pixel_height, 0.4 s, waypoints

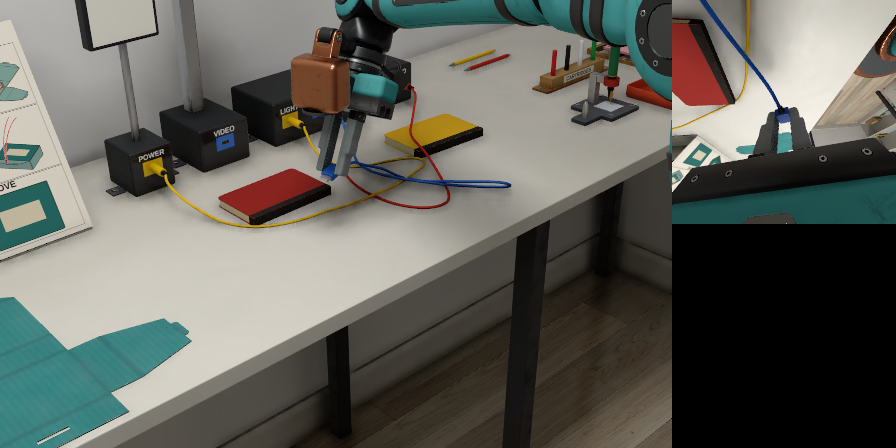R -20 501 1075, -26 86 -43, 85 -1 -53, 17. Camera 600, -2 48 88, 100 3 0

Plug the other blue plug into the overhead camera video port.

R311147108498557502492
